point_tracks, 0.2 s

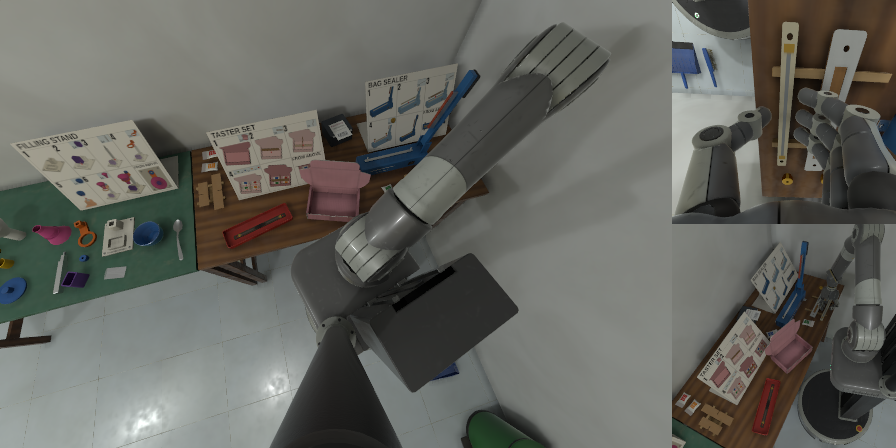R 419 -132 982, 0 36 93, -27 -90 35, 32, tips 0 -29 176, 30 26 178, 0 26 178, -30 26 178. Camera 913, 0 -36 -93
0: (442.9, 177.8, 0.870)
1: (433.1, 198.0, 0.973)
2: (428.1, 187.9, 0.991)
3: (0.000, -0.029, 0.176)
4: (0.030, 0.026, 0.178)
5: (0.000, 0.026, 0.178)
6: (-0.030, 0.026, 0.178)

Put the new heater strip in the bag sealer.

0: (440.8, 179.8, 0.885)
1: (431.4, 199.5, 0.988)
2: (426.5, 189.5, 1.006)
5: (0.000, 0.027, 0.178)
6: (-0.030, 0.026, 0.179)
